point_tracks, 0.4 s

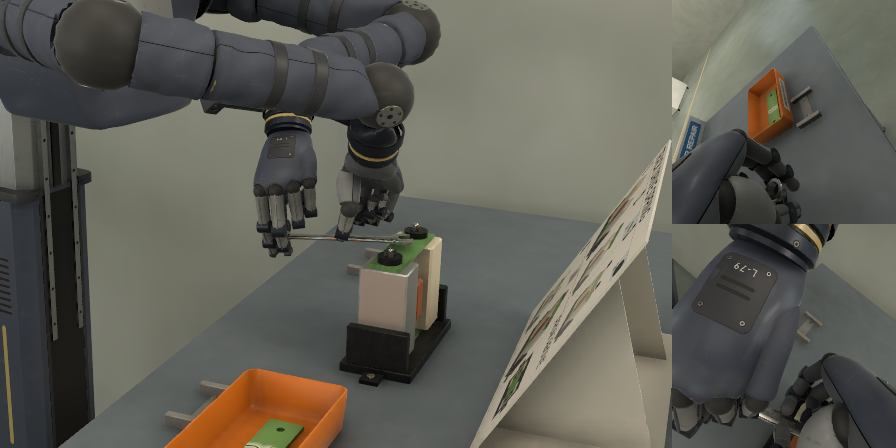R 9 22 1346, -22 96 20, 14 -17 98, 2, tips 17 33 107, 19 56 108, 7 45 64, -10 42 57, -22 41 52. L -68 23 1359, 11 95 30, 14 -31 94, 7, tips 15 -36 125, 24 -58 125, 6 -58 125, -10 -40 66, -22 -39 59. Base. Camera 585, 3 -95 -32
0: (363.3, 147.2, 1.322)
1: (340.8, 242.8, 1.335)
2: (343.1, 239.4, 1.357)
3: (0.017, 0.033, 0.107)
4: (0.019, 0.056, 0.108)
5: (0.007, 0.045, 0.064)
6: (-0.010, 0.042, 0.057)
7: (-0.022, 0.041, 0.052)
10: (267.9, 148.7, 1.323)
11: (282.3, 238.2, 1.371)
12: (278.2, 245.2, 1.346)
13: (0.015, -0.036, 0.125)
14: (0.024, -0.058, 0.125)
15: (0.006, -0.058, 0.125)
16: (-0.010, -0.040, 0.066)
17: (-0.022, -0.039, 0.059)
base: (0.000, 0.000, 0.000)

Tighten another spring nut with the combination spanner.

0: (363.0, 151.6, 1.325)
1: (340.7, 246.9, 1.339)
2: (342.8, 243.7, 1.359)
3: (0.018, 0.034, 0.106)
4: (0.019, 0.055, 0.108)
5: (0.007, 0.045, 0.065)
6: (-0.010, 0.043, 0.057)
7: (-0.021, 0.041, 0.052)
10: (268.1, 148.7, 1.323)
11: (282.5, 238.1, 1.371)
12: (278.4, 245.2, 1.346)
13: (0.014, -0.036, 0.125)
14: (0.024, -0.058, 0.126)
15: (0.006, -0.058, 0.126)
17: (-0.021, -0.039, 0.060)
